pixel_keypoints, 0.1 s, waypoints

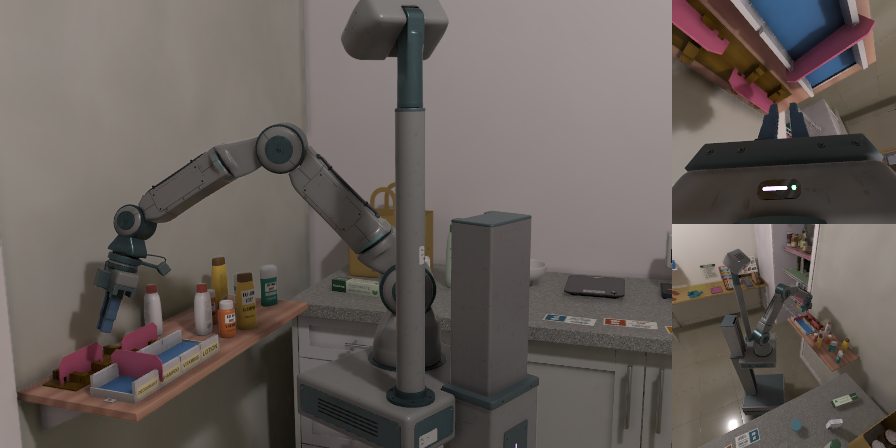R -482 212 1469, -27 96 -6, 57 11 -82, 16. Base. Camera 1501, -2 -98 -17

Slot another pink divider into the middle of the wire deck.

R280570510260651503268655505
